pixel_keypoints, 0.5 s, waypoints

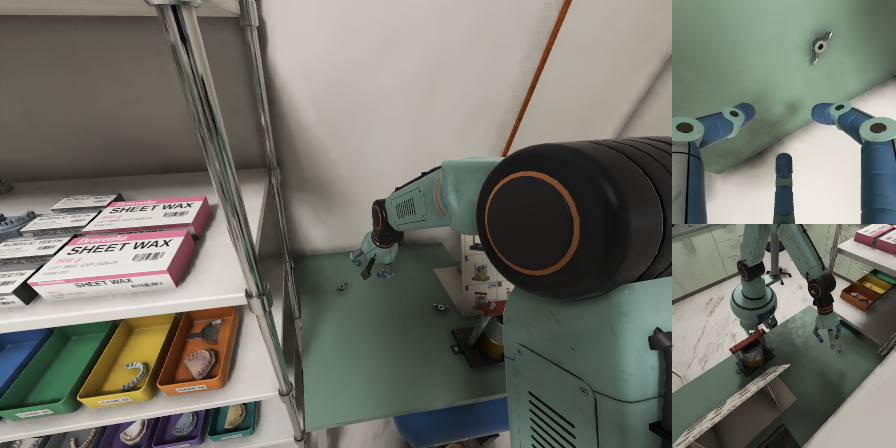R 105 112 732, -5 52 85, -53 -74 42, 59, tips 0 -38 147, 32 18 146, -33 19 146. Base. Camera 663, 0 -80 -60

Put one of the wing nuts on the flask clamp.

R506535639515589570497565595t500500500i500500500m500500500 B500500500
